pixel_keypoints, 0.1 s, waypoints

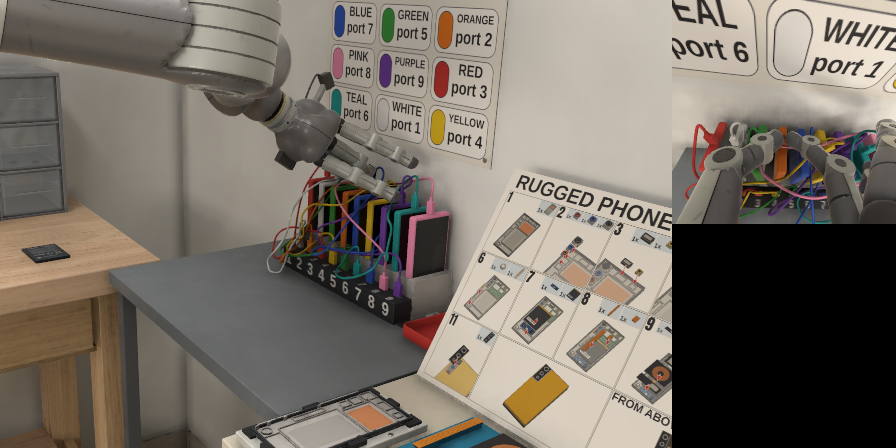R 38 -89 1278, 67 44 60, 58 18 -79, 1, tips 0 -13 175, 30 119 162, 0 12 178, -30 119 162. Base. Camera 473, 4 -96 -29

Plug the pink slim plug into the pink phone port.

R472374502519427501524429504t500499501i500503497m500497499r500503498 B500500500
